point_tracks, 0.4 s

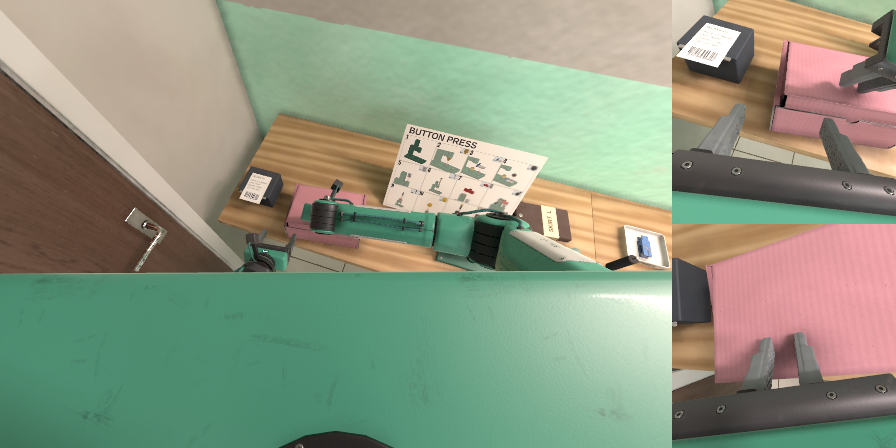R -52 -27 880, -12 -5 99, 96 25 13, 22. L -170 36 830, 15 -53 84, 98 16 -8, 80. Base. Camera 1696, 0 -43 -90
0: (321.5, 215.2, 0.761)
1: (312.1, 212.8, 0.878)
2: (325.0, 216.2, 0.883)
10: (263.1, 260.8, 0.729)
11: (294.1, 237.7, 0.826)
12: (261.7, 232.2, 0.834)
base: (0.000, 0.000, 0.000)

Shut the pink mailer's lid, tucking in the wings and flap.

0: (321.3, 220.8, 0.785)
1: (312.0, 217.8, 0.901)
2: (324.6, 221.1, 0.906)
10: (263.0, 260.8, 0.730)
11: (294.1, 237.6, 0.826)
12: (261.6, 232.2, 0.834)
